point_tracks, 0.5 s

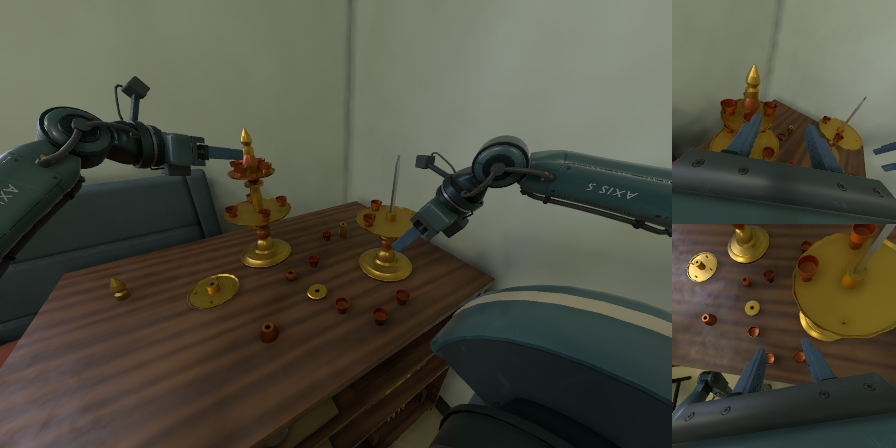R 143 31 461, -41 57 71, 65 -36 67, 49. L -229 -147 464, 52 -18 83, 85 24 -48, 60. Base. Head -39 29. Camera 441, 0 -88 -48
0: (449.8, 200.9, 0.376)
1: (396.8, 245.5, 0.438)
2: (411.5, 231.7, 0.484)
10: (155.9, 145.9, 0.364)
11: (237.0, 153.8, 0.445)
12: (213.4, 150.5, 0.483)
base: (0.000, 0.000, 0.000)
head: (-0.681, 0.499)

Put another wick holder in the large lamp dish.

0: (459.9, 238.4, 0.431)
1: (414.7, 281.2, 0.472)
2: (416.7, 261.9, 0.528)
10: (156.0, 146.0, 0.365)
11: (236.9, 153.9, 0.446)
12: (213.3, 150.6, 0.484)
head: (-0.684, 0.499)
